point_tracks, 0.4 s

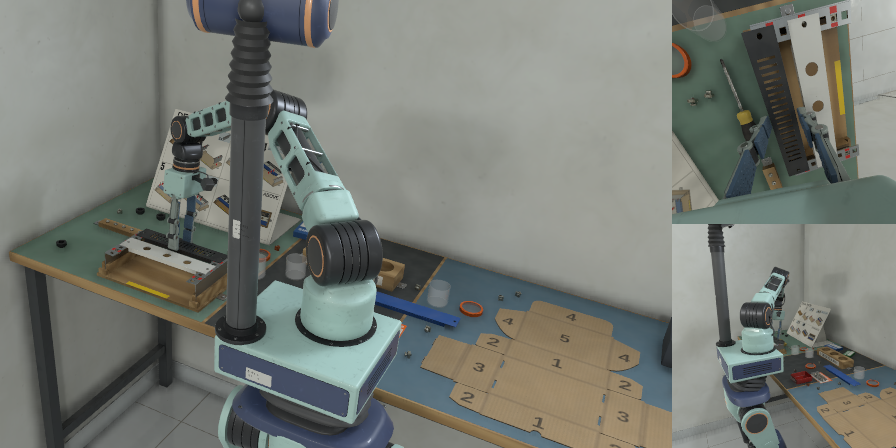R -390 35 1792, -14 93 33, -40 25 -88, 48. Base. Camera 962, 9 -89 -45
0: (183.3, 191.9, 1.752)
1: (187.9, 233.4, 1.822)
2: (171.9, 240.7, 1.763)
base: (0.000, 0.000, 0.000)

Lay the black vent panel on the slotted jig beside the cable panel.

0: (181.3, 194.5, 1.737)
1: (186.0, 236.2, 1.807)
2: (169.8, 243.7, 1.748)
